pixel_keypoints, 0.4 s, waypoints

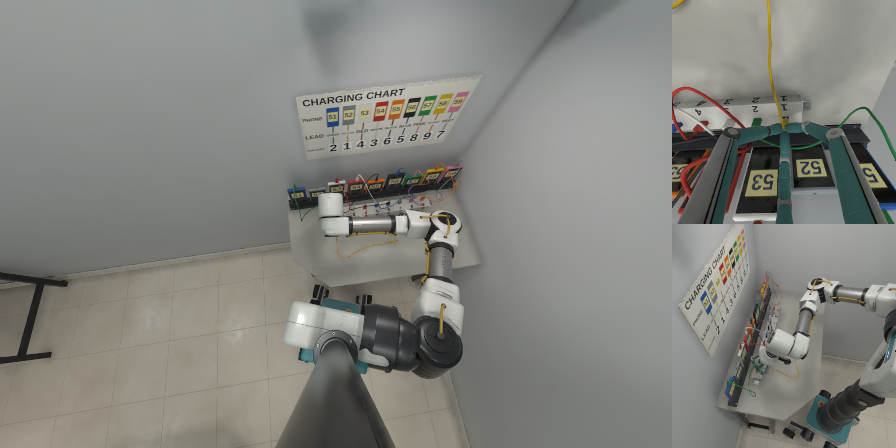R -25 -55 1087, -3 2 100, -90 -43 -2, 1, tips 0 -5 200, 6 4 200, -6 5 201. Base. Camera 1078, 0 -36 -93

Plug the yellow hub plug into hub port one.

R492475494496483494489478495t500514494i485490494m516490493 B500500500
